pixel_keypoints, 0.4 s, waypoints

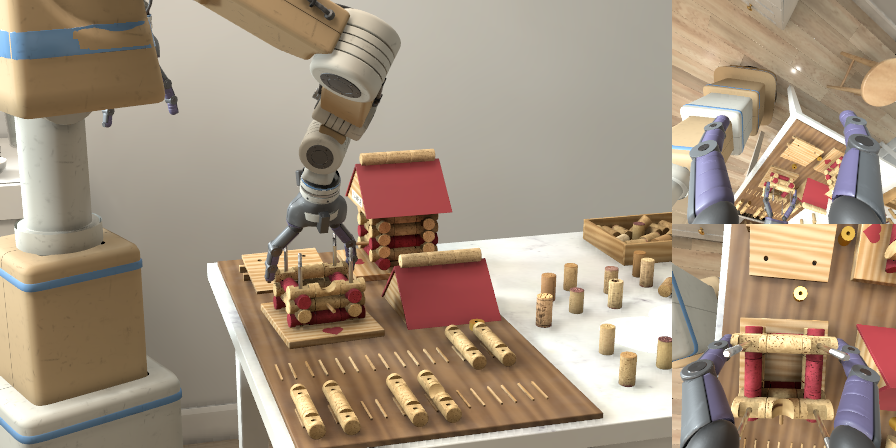R -40 70 1766, -11 79 61, 95 -10 29, 113, tips 0 -64 146, 0 65 147. L -354 -201 2030, 1 96 29, 68 -22 70, 126, tips 0 75 146, 0 -74 147. Base. Camera 658, -1 -96 -29

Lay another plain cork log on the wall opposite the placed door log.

R481477501439573502508561499t500502500i500497501 L301235500 B500500500
